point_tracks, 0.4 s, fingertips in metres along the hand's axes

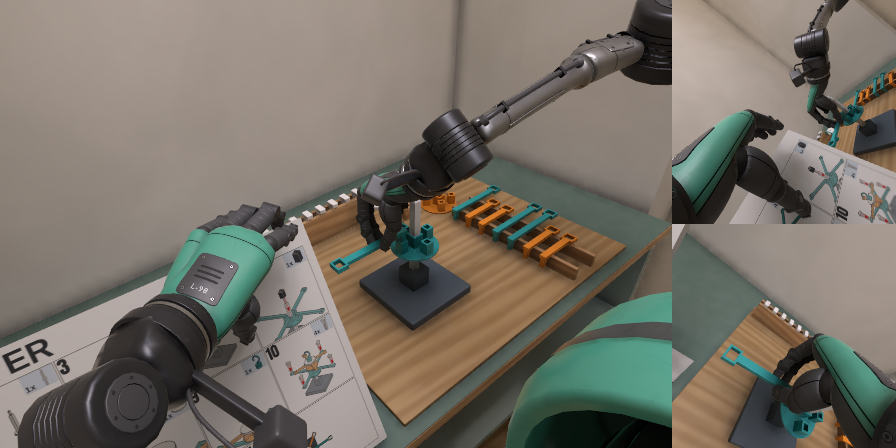R 67 24 658, 4 79 61, -58 -48 65, 6, tips 15 37 124, 23 58 126, 7 58 125, -10 42 56, -22 41 51. L -72 58 449, 8 22 97, -32 93 -18, 96, tips 15 12 123, 21 -106 124, 4 -106 125, -13 -107 122, -28 -104 102. Base. Camera 565, -9 -81 -57
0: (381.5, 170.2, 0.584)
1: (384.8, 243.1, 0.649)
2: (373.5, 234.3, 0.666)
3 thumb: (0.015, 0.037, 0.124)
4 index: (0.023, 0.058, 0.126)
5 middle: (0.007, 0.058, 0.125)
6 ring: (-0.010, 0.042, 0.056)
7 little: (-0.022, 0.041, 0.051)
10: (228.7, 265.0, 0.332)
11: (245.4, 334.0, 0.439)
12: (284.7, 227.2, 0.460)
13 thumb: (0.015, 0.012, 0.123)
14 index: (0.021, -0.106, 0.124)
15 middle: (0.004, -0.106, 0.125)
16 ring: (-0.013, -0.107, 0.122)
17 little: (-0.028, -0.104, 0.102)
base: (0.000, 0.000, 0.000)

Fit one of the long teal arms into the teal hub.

0: (382.1, 176.3, 0.590)
1: (383.9, 246.9, 0.657)
2: (375.3, 240.2, 0.670)
3 thumb: (0.018, 0.063, 0.113)
4 index: (0.021, 0.045, 0.121)
5 middle: (0.005, 0.045, 0.119)
6 ring: (-0.010, 0.042, 0.057)
7 little: (-0.021, 0.041, 0.051)
10: (228.9, 264.9, 0.332)
11: (245.5, 334.0, 0.439)
12: (284.9, 227.1, 0.460)
